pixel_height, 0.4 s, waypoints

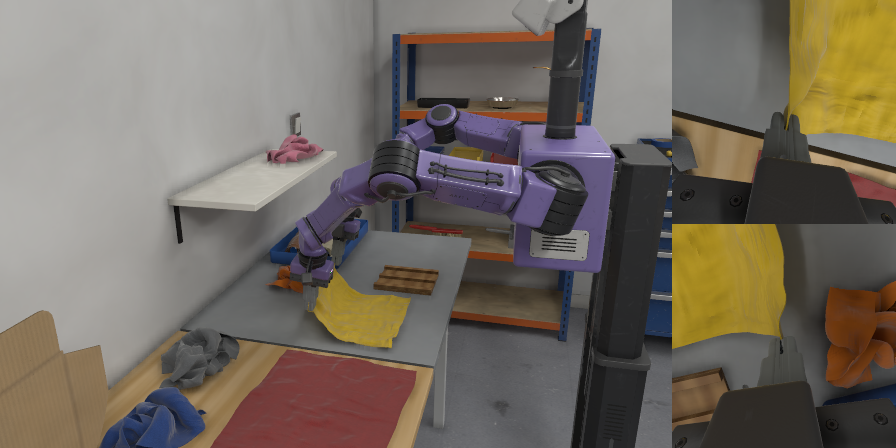R -16 630 1539, -17 98 -10, -94 -13 31, 1. L -82 642 1290, -9 98 17, 95 14 -27, 2. Base. Camera 732, -1 32 95, 100 3 0

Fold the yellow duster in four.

R352257113508502513502 L321297110501498514498 B500500500
